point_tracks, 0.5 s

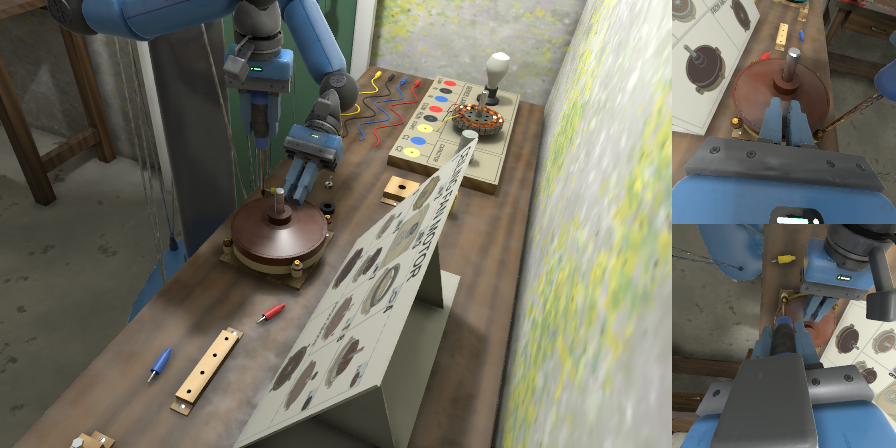R -122 -159 783, -8 76 65, 100 9 1, 30. L -74 -51 835, -36 88 -31, -93 -30 23, 13. Base. Camera 1395, 8 -75 -65
0: (258.2, 52.7, 0.705)
1: (244.8, 123.9, 0.782)
2: (275.5, 126.8, 0.783)
10: (317.9, 136.7, 0.872)
11: (284.0, 191.1, 0.839)
12: (301.0, 196.4, 0.831)
base: (0.000, 0.000, 0.000)

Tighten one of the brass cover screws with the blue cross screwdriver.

0: (257.5, 53.1, 0.704)
1: (253.5, 126.2, 0.779)
2: (265.8, 125.5, 0.784)
10: (317.6, 138.7, 0.874)
11: (283.8, 193.4, 0.842)
12: (300.8, 198.8, 0.835)
